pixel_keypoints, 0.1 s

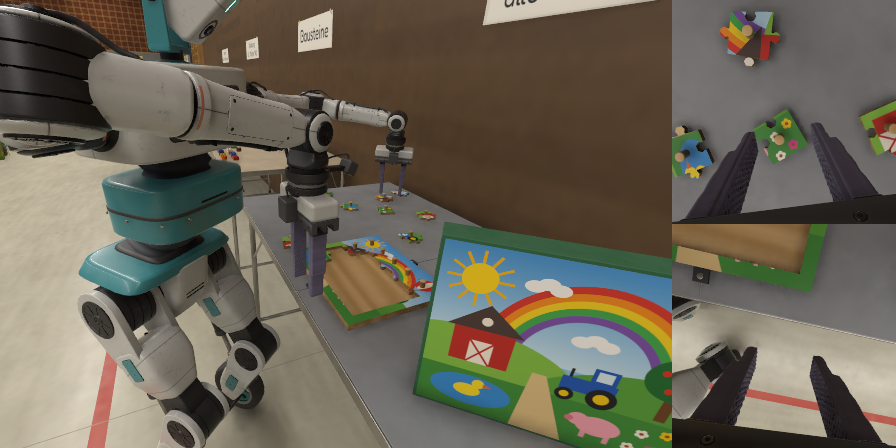R -51 98 594, -4 91 40, 49 37 -79, 58. L 205 -126 1243, -1 84 54, 97 12 -18, 58. Base. Camera 458, 4 -92 -40

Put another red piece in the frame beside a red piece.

R471488500 L554400540561444543541442537 B500500500
